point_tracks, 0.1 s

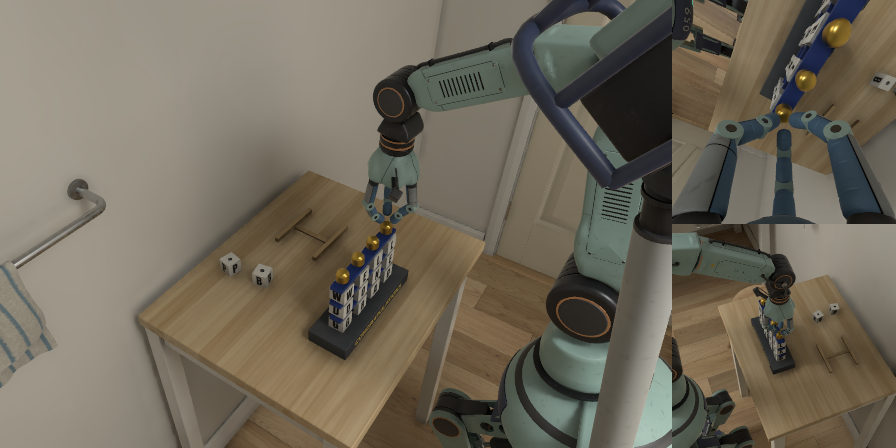R 98 -19 1062, -4 75 66, -84 -38 39, 12, tips 0 -14 147, 13 8 147, -12 7 147. Base. Camera 880, 3 -75 -66
0: (393.4, 160.6, 0.983)
1: (394.3, 216.2, 1.056)
2: (379.3, 209.7, 1.068)
3: (0.000, -0.014, 0.147)
4: (0.013, 0.008, 0.147)
5: (-0.012, 0.007, 0.147)
base: (0.000, 0.000, 0.000)

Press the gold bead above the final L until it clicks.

0: (393.4, 160.8, 0.983)
1: (392.0, 215.4, 1.058)
2: (381.6, 210.9, 1.067)
3: (0.000, -0.009, 0.147)
4: (0.008, 0.005, 0.147)
5: (-0.007, 0.004, 0.147)
